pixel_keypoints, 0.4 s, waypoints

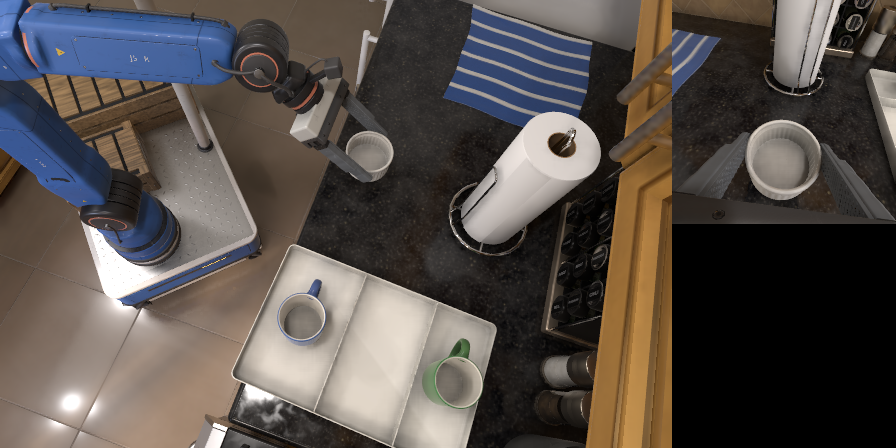R 68 -133 856, 67 47 57, -32 88 -35, 89. Camera 843, 5 -35 -93

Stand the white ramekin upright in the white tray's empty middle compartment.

R507390440559444425521499433
